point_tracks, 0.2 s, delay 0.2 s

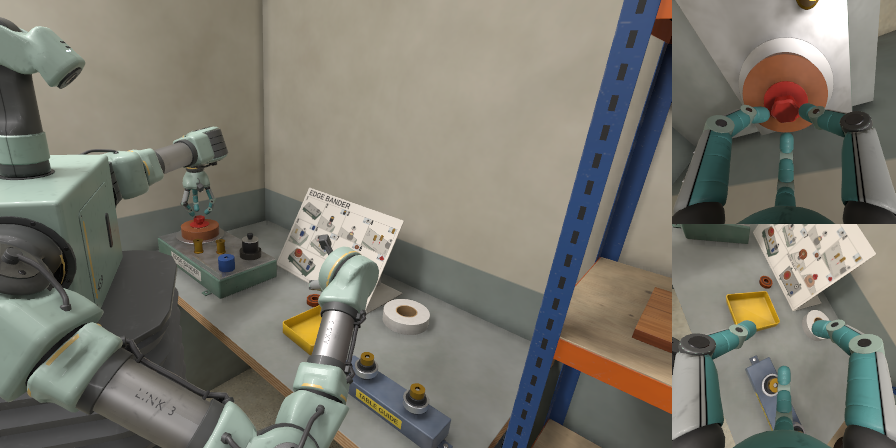R 19 138 868, -1 23 97, 100 5 -1, 72, tips 0 -44 147, 38 22 147, -38 22 147. L -492 -48 1467, -4 91 40, -56 31 -77, 38, tips 0 28 145, 20 -17 147, -25 -10 146. Base. Camera 1486, 5 -93 -36
0: (345.6, 282.6, 0.751)
1: (322.1, 286.6, 0.868)
2: (365.3, 289.0, 0.867)
3: (0.000, -0.044, 0.147)
4: (0.038, 0.022, 0.147)
5: (-0.038, 0.022, 0.147)
10: (194.9, 177.4, 1.419)
11: (191.3, 211.8, 1.445)
12: (204.5, 207.2, 1.490)
13: (0.000, 0.028, 0.145)
14: (0.020, -0.017, 0.147)
15: (-0.025, -0.010, 0.146)
base: (0.000, 0.000, 0.000)

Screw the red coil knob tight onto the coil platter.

0: (345.8, 282.9, 0.751)
1: (322.4, 286.8, 0.868)
2: (365.5, 289.3, 0.867)
3: (0.000, -0.044, 0.146)
10: (188.7, 166.3, 1.352)
11: (188.0, 200.0, 1.409)
12: (202.5, 191.4, 1.450)
13: (0.000, 0.030, 0.146)
14: (0.026, -0.016, 0.147)
15: (-0.026, -0.014, 0.146)
